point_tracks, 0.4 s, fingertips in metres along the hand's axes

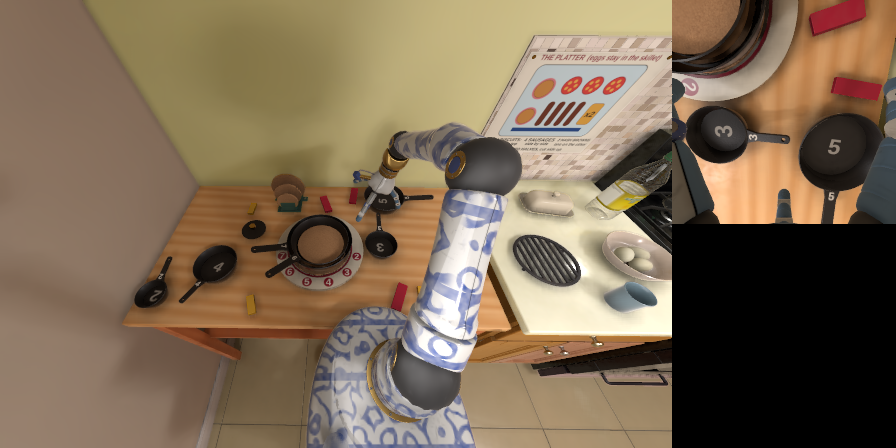R 124 -75 823, -25 58 77, 49 -62 62, 142, tips 0 -106 130, 93 54 131, -93 54 131. Base. Head 0 52. Camera 708, 0 -62 -78
0: (382.3, 178.5, 0.730)
1: (359.6, 215.7, 0.773)
2: (377.0, 190.9, 0.873)
3 thumb: (0.000, -0.106, 0.130)
4 index: (0.093, 0.054, 0.131)
5 middle: (-0.093, 0.054, 0.131)
base: (0.000, 0.000, 0.000)
head: (-0.001, 0.902)

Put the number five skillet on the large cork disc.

0: (385.4, 173.2, 0.761)
1: (372.0, 212.7, 0.806)
2: (377.0, 183.4, 0.905)
3 thumb: (0.000, -0.107, 0.129)
4 index: (0.093, 0.053, 0.130)
5 middle: (-0.093, 0.054, 0.130)
